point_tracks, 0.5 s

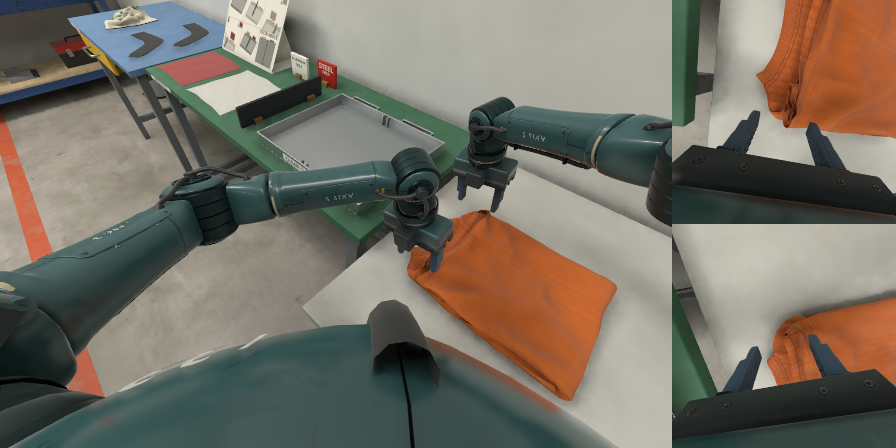R 334 -56 653, 25 64 73, 69 41 -60, 66. L 163 63 550, 25 64 73, 69 42 -60, 65. Base. Head 10 50. Camera 1336, 0 -64 -77
0: (484.0, 157.9, 0.565)
1: (459.4, 192.7, 0.679)
2: (496.0, 206.0, 0.627)
10: (415.0, 214.8, 0.462)
11: (436.6, 265.5, 0.524)
12: (399.5, 244.5, 0.575)
base: (0.000, 0.000, 0.000)
head: (0.176, 0.873)

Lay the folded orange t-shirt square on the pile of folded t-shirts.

0: (478.5, 172.8, 0.596)
1: (456.7, 205.5, 0.707)
2: (491.8, 218.3, 0.653)
10: (416.1, 226.2, 0.493)
11: (435.1, 277.3, 0.549)
12: (397.8, 255.6, 0.603)
